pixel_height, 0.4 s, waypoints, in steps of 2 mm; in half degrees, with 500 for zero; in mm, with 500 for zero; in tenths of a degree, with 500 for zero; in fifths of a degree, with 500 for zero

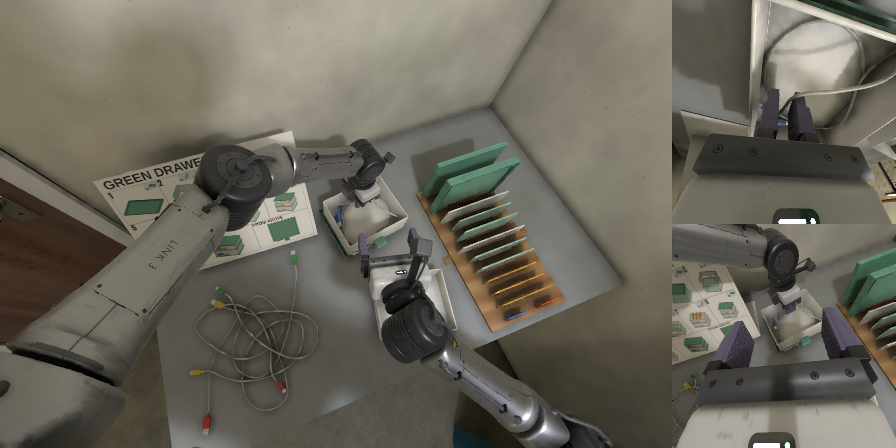R 96 535 203, -11 32 94, 99 1 12, 85. L 63 739 405, 0 100 0, 53 0 -85, 15. Base. Head 17 66. Camera 803, 0 91 41, 100 0 0

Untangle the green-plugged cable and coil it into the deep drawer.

R387241134 L348186070500514500507 B500500500
